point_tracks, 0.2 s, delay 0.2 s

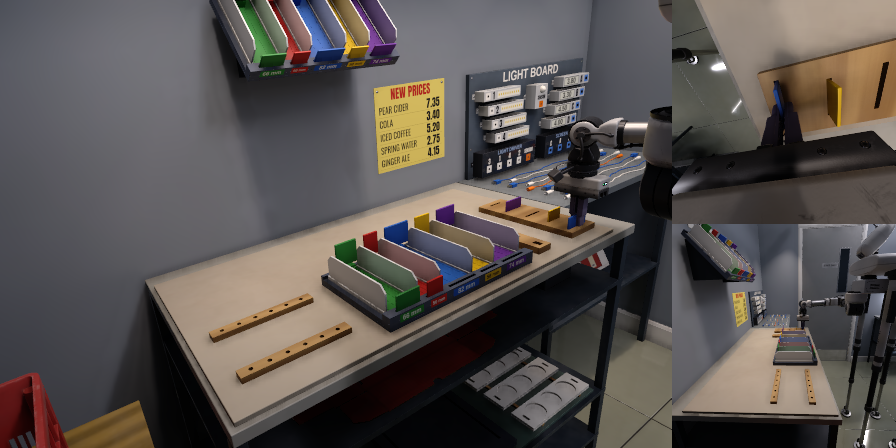R 612 -9 1120, 9 93 36, -54 -25 80, 4. Base. Camera 484, -9 -93 -36
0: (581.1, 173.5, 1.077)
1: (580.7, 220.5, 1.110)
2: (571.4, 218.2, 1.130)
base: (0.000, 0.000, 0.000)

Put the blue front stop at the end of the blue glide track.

0: (579.5, 157.4, 1.054)
1: (578.4, 205.8, 1.088)
2: (570.4, 203.9, 1.105)
